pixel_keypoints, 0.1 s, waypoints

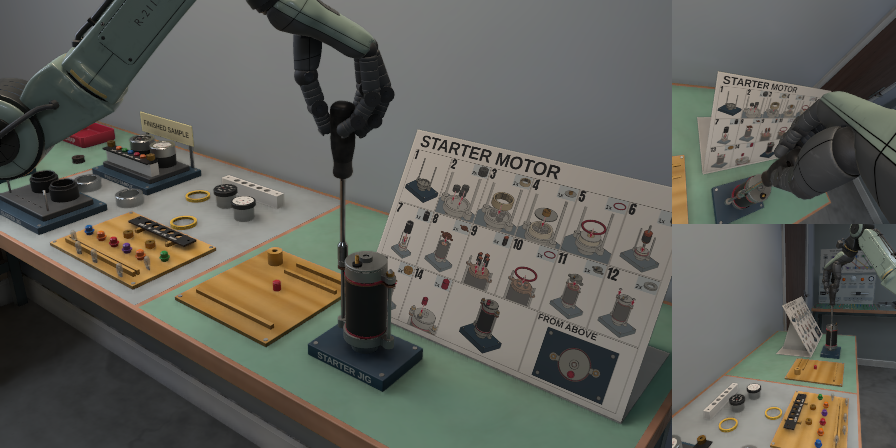R -2 -129 864, 0 90 43, 99 -5 11, 19, tips 18 45 149, 27 79 151, 5 87 151, -16 63 143. Base. Camera 580, -1 -91 -42

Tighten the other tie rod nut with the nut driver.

R502196505492342509511344498t501510498i501498499m500494498r500500500 B500500500
